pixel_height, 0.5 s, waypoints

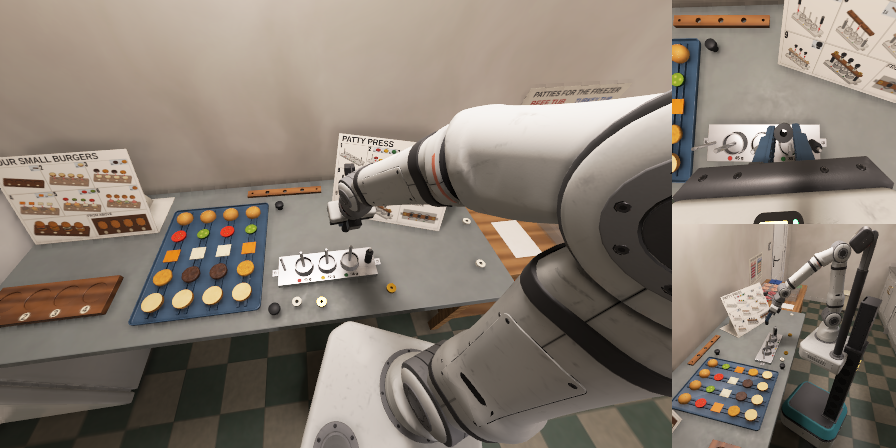R 29 498 407, -8 92 39, 98 0 21, 23. Base. Head 15 52. Camera 684, 0 78 62, 100 0 0

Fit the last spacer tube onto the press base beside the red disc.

R273245170498509501492 B500500500
